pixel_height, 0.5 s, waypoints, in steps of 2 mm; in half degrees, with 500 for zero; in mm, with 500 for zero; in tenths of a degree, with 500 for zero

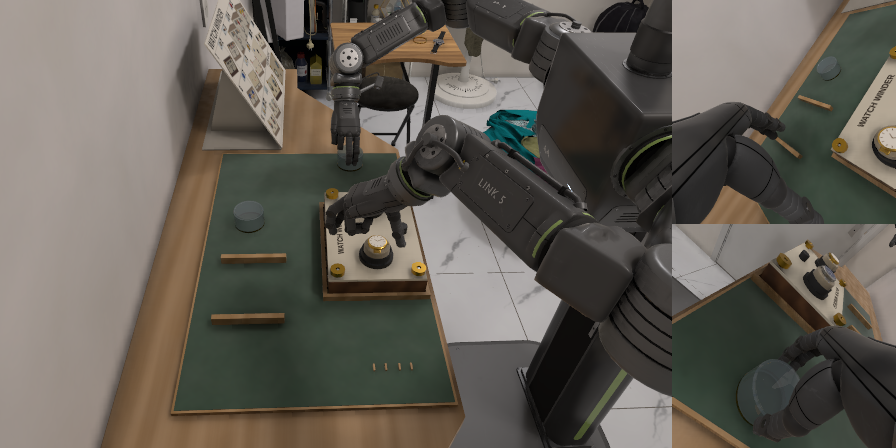R 53 677 1004, -1 100 0, 5 0 -100, 54, tips 13 5 105, 20 72 106, 5 72 105, -8 34 52, -17 32 47. L 61 518 560, 1 100 0, 95 0 -32, 81, tips 13 11 103, 20 -89 104, 5 -89 106, -8 -35 54, -18 -33 50. Base. Camera 1539, 2 67 75, 100 -3 0

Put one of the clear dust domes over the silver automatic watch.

R349152431500500500485t501507500i500497500m500496500r499501496l500501497 L362247505500497500500t500500501i500500500m500499500r500501502l500500500 B500500500
